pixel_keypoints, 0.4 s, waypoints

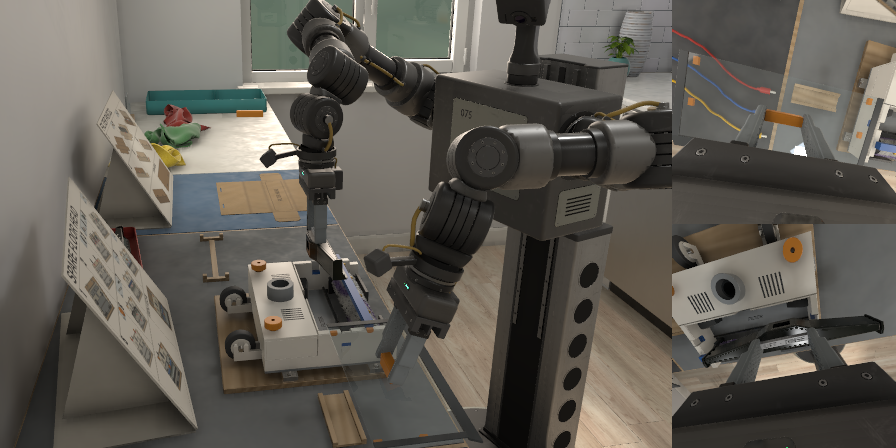R -35 10 1283, -1 94 33, -20 -32 92, 63. L 72 179 915, -36 89 27, -20 -36 91, 49. Base. Camera 616, 2 -93 -36

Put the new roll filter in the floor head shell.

R482443449485555451478533447 L590583500548685495561722505 B500500500
